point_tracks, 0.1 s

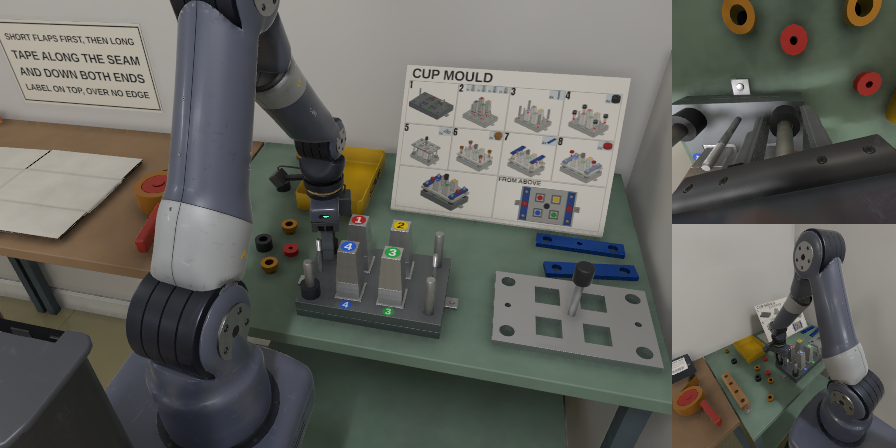R -13 39 995, 6 80 60, 1 -60 80, 43. Base. Camera 681, -5 -79 -61
0: (323.6, 190.1, 0.923)
1: (327.7, 254.9, 0.970)
2: (328.5, 233.4, 1.020)
base: (0.000, 0.000, 0.000)

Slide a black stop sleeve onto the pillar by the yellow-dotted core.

0: (323.3, 186.5, 0.919)
1: (327.4, 251.7, 0.966)
2: (328.2, 230.3, 1.017)
